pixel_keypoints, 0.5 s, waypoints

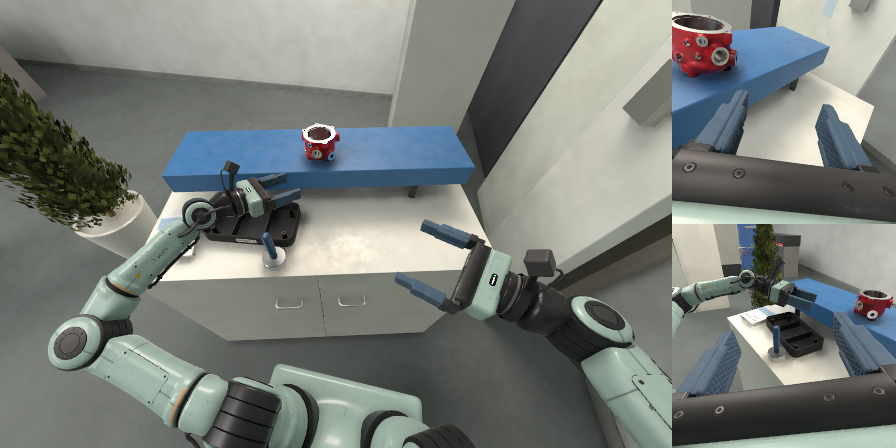R 132 47 396, -84 -39 38, 52 -78 34, 94. L -126 -102 648, 81 -35 48, 58 62 -53, 69. Camera 1616, 0 -60 -80

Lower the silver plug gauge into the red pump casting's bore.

R658594501 L371559534423549549409517540
